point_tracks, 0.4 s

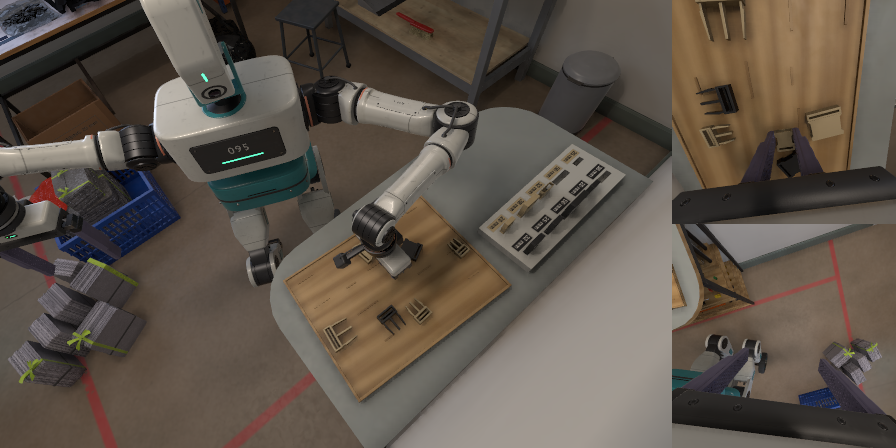R -520 74 718, 11 49 87, -97 25 -2, 128. L 130 103 852, 25 39 89, -59 -67 46, 32. Base. Camera 833, -11 -49 -87
0: (30.0, 231.9, 0.615)
1: (116.0, 250.1, 0.720)
2: (44.9, 268.5, 0.717)
10: (382.3, 249.6, 0.745)
11: (381.6, 257.9, 0.864)
12: (395.7, 273.5, 0.840)
base: (0.000, 0.000, 0.000)

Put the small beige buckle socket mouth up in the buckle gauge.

10: (382.4, 246.8, 0.733)
11: (386.0, 260.3, 0.844)
12: (391.5, 266.4, 0.835)
